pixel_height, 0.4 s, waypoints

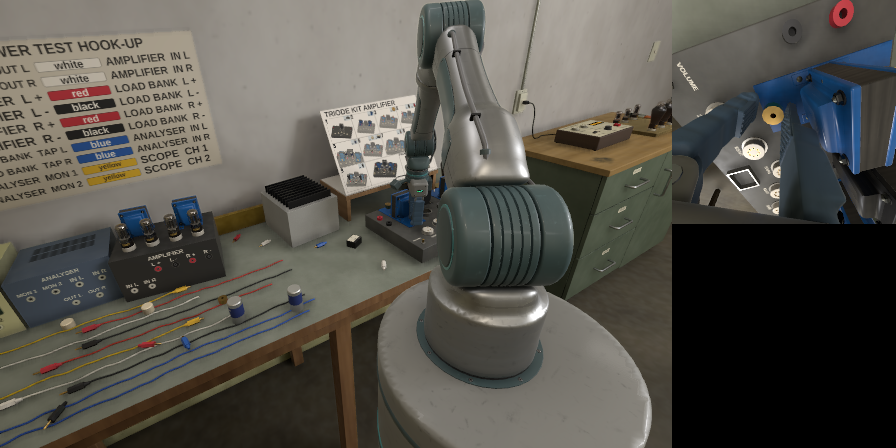R 223 532 980, 1 100 7, 3 -7 100, 32. Base. Camera 589, -3 49 87, 100 7 0

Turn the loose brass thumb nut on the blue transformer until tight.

R410216057500401500500
